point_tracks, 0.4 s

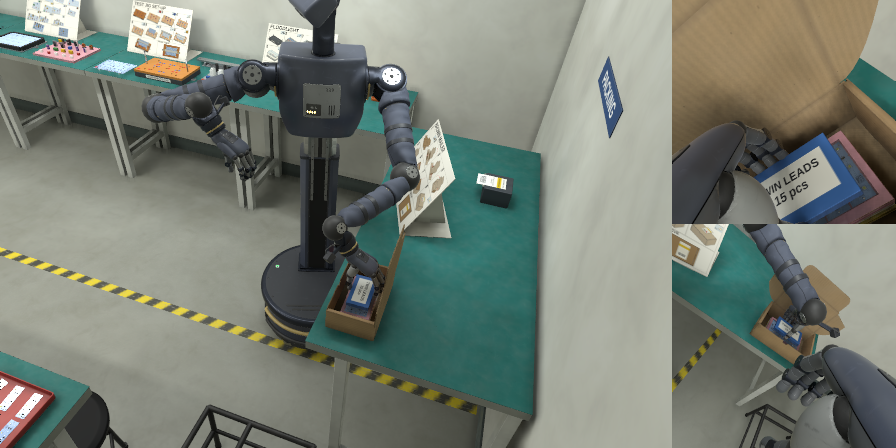R -288 -160 1427, -5 76 64, 93 27 -25, 46, tips 15 16 124, 21 77 126, 4 77 125, -13 77 121, -27 79 109. L 81 200 1450, -6 80 59, -95 -23 22, 65, tips 15 -8 125, 21 -87 125, 4 -88 125, -13 -88 122, -27 -85 109. Base. Camera 1956, 5 -76 -65
0: (235.8, 134.6, 1.350)
1: (229.5, 167.2, 1.435)
2: (248.8, 172.5, 1.419)
3: (0.015, 0.016, 0.124)
4: (0.021, 0.077, 0.126)
5: (0.004, 0.077, 0.125)
6: (-0.013, 0.077, 0.121)
7: (-0.027, 0.079, 0.109)
10: (365.1, 258.7, 1.379)
11: (348.3, 284.9, 1.460)
12: (374.8, 292.1, 1.441)
13: (0.015, -0.008, 0.125)
14: (0.021, -0.087, 0.125)
15: (0.004, -0.088, 0.125)
16: (-0.013, -0.088, 0.122)
17: (-0.027, -0.085, 0.109)
base: (0.000, 0.000, 0.000)

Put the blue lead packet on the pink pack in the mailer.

0: (235.7, 134.5, 1.350)
1: (229.5, 167.1, 1.436)
2: (248.7, 172.4, 1.419)
6: (-0.013, 0.078, 0.121)
7: (-0.027, 0.080, 0.109)
10: (364.6, 262.7, 1.389)
11: (350.2, 289.2, 1.468)
12: (371.9, 295.2, 1.452)
13: (0.015, -0.021, 0.124)
14: (0.021, -0.079, 0.125)
15: (0.004, -0.084, 0.125)
16: (-0.013, -0.086, 0.122)
